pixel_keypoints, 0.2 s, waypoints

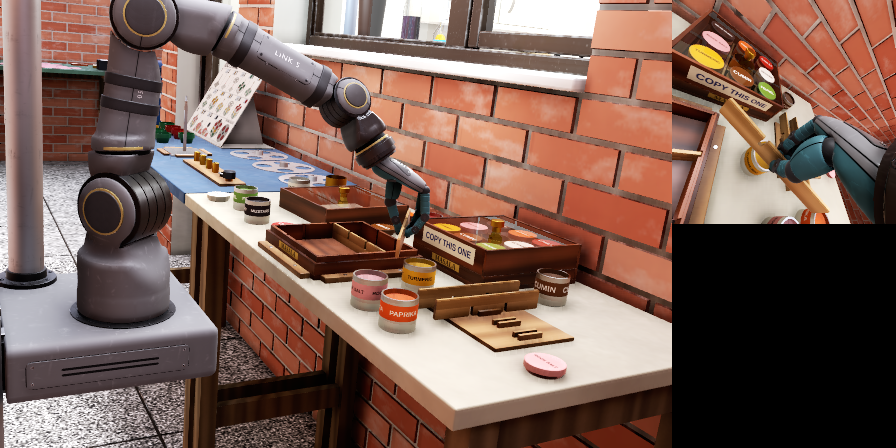R 107 7 1127, -7 97 22, 99 9 -12, 0, tips 13 32 104, 17 45 105, 3 45 105. Base. Camera 1175, 9 -96 -25

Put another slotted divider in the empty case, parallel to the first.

R547384535536493533546494536t501510496i500493497m500497498 B500500500
